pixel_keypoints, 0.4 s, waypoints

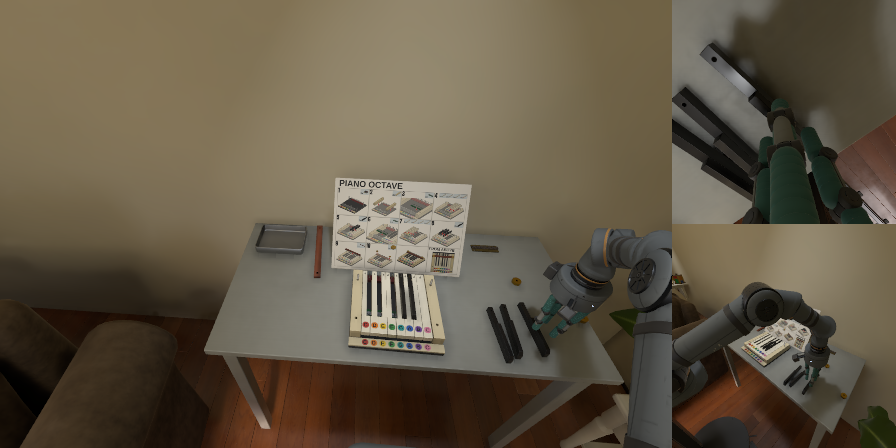R 557 270 811, 0 75 66, 100 2 -2, 32. Base. Camera 800, 0 -75 -67

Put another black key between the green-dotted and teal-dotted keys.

R725617521694655518713655519 B500500500
